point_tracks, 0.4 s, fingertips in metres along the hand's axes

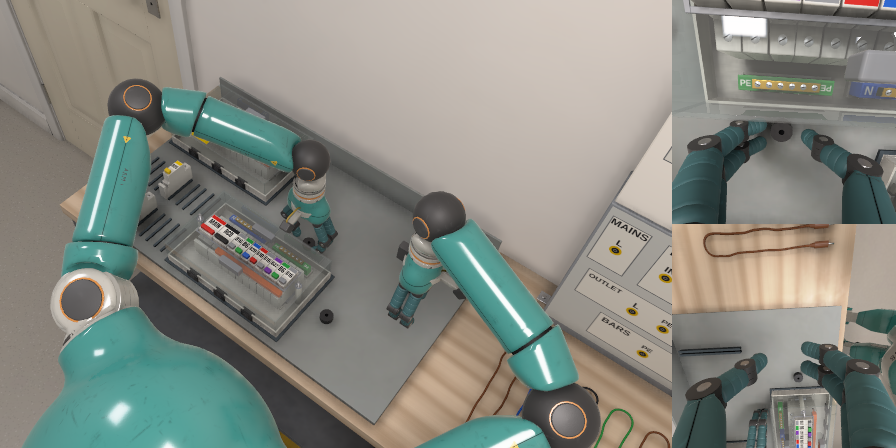R 128 132 1081, -6 60 80, -60 62 -51, 36, tips 0 -27 145, 12 27 147, -12 26 146. L -58 28 1324, -5 59 80, -81 -50 32, 37, tips 0 28 145, 12 -27 147, -12 -27 147. Base. Camera 1126, 6 -59 -80
0: (424.2, 262.3, 0.986)
1: (421.1, 290.8, 1.095)
2: (403.0, 313.9, 1.067)
3 thumb: (0.000, -0.027, 0.145)
4 index: (0.012, 0.027, 0.147)
5 middle: (-0.012, 0.026, 0.146)
10: (307.7, 200.0, 1.227)
11: (295.6, 229.6, 1.333)
12: (317.8, 243.9, 1.315)
13 thumb: (0.000, 0.028, 0.145)
14 index: (0.012, -0.027, 0.147)
15 middle: (-0.012, -0.027, 0.147)
base: (0.000, 0.000, 0.000)

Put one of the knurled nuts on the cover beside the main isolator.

0: (424.2, 262.3, 0.985)
1: (421.1, 290.8, 1.095)
2: (403.0, 313.9, 1.067)
3 thumb: (0.000, -0.027, 0.146)
4 index: (0.012, 0.026, 0.147)
5 middle: (-0.012, 0.026, 0.147)
10: (307.6, 203.6, 1.236)
11: (298.4, 234.6, 1.339)
12: (314.8, 245.0, 1.325)
13 thumb: (0.000, 0.019, 0.145)
14 index: (0.012, -0.019, 0.147)
15 middle: (-0.012, -0.019, 0.147)
